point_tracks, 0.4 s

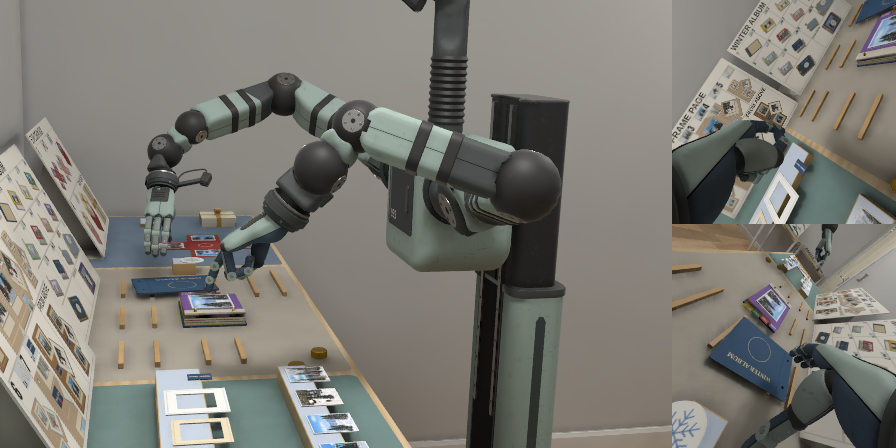R -332 46 1779, -4 98 19, 5 20 -98, 81, tips 12 -23 96, 18 101 96, 4 102 98, -10 102 95. L -123 92 1241, -4 98 20, 100 6 -7, 0, tips 28 -66 79, 24 -93 102, 4 -34 54, -9 -32 49. Base. Camera 469, 3 -98 -19
0: (164.1, 185.7, 1.756)
1: (167.0, 241.2, 1.828)
2: (160.3, 252.7, 1.729)
3: (0.012, -0.023, 0.096)
4: (0.018, 0.101, 0.096)
5: (0.004, 0.102, 0.098)
6: (-0.010, 0.102, 0.095)
10: (246.5, 203.6, 1.217)
11: (251.8, 291.1, 1.241)
12: (237.2, 290.2, 1.242)
13: (0.028, -0.066, 0.079)
14: (0.024, -0.093, 0.102)
15: (0.004, -0.034, 0.054)
16: (-0.009, -0.032, 0.049)
base: (0.000, 0.000, 0.000)

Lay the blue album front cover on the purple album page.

0: (164.5, 185.7, 1.749)
1: (174.5, 242.0, 1.820)
2: (152.8, 252.4, 1.724)
5: (0.003, 0.102, 0.097)
10: (246.4, 203.5, 1.217)
11: (251.7, 291.1, 1.241)
12: (237.1, 290.2, 1.242)
13: (0.028, -0.066, 0.080)
14: (0.024, -0.092, 0.102)
16: (-0.009, -0.032, 0.050)
